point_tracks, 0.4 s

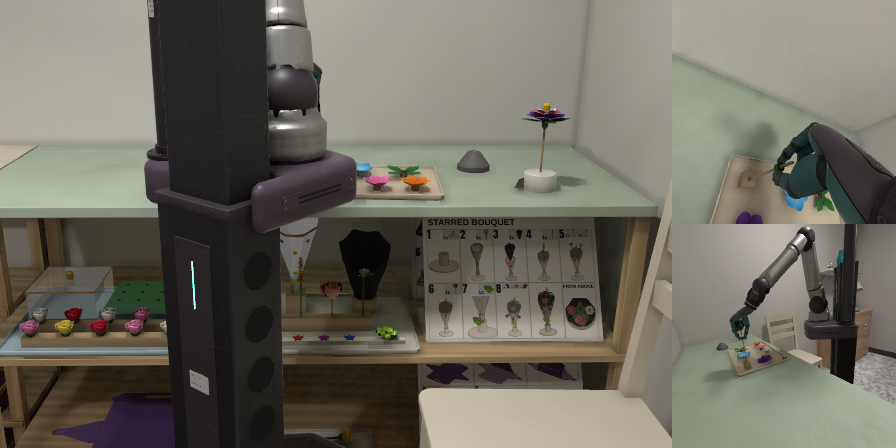R -92 -278 1775, 0 95 32, 39 -29 88, 1, tips 15 35 124, 17 58 125, 6 44 64, -10 41 57, -22 41 51. Base. Camera 1243, 1 -95 -31
0: (295.5, 53.3, 1.737)
1: (294.1, 105.8, 1.765)
2: (298.0, 104.4, 1.784)
3: (0.015, 0.035, 0.124)
4: (0.017, 0.058, 0.125)
5: (0.006, 0.044, 0.064)
6: (-0.010, 0.041, 0.057)
7: (-0.022, 0.041, 0.051)
base: (0.000, 0.000, 0.000)

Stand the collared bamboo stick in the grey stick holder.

0: (301.2, 31.9, 1.723)
1: (299.9, 85.1, 1.752)
2: (303.6, 84.0, 1.770)
3: (0.018, 0.050, 0.119)
4: (0.018, 0.044, 0.120)
5: (0.006, 0.045, 0.063)
6: (-0.011, 0.043, 0.056)
7: (-0.022, 0.042, 0.051)
